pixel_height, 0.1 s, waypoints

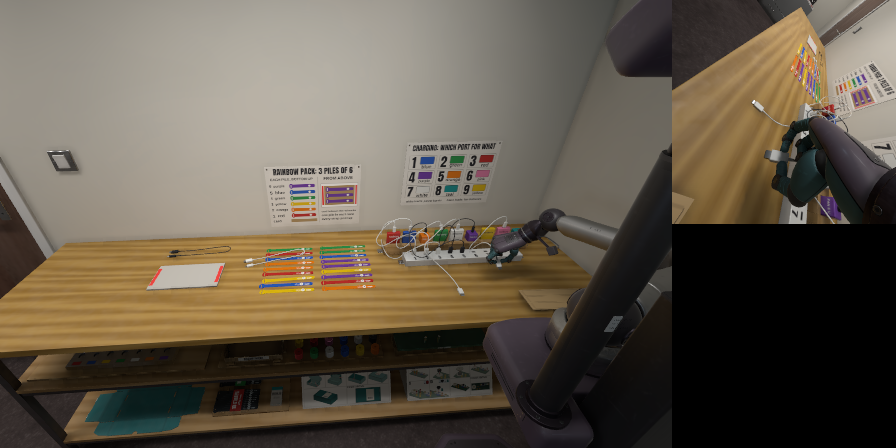R 594 723 912, 1 97 23, -100 0 4, 5, tips 19 33 106, 23 59 108, 6 45 63, -10 42 56, -22 42 51. Base. Camera 823, 0 52 85, 100 0 0

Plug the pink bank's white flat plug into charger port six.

R488248113541493500495t502518490i500482488m500500500r500500500l500500500 B500500500
